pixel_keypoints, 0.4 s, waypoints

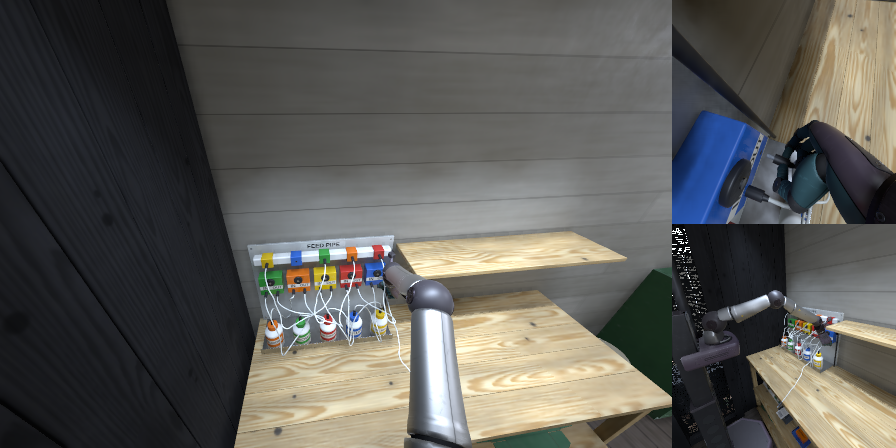R 219 312 1071, -49 45 74, 86 39 33, 1, tips 18 35 106, 19 57 108, 7 45 63, -10 42 56, -22 42 51. Base. Camera 1011, 0 -88 -47

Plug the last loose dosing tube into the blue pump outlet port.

R561582515543593513544594510t502519487i504480486m500500500r499500501l500500500 B500500500
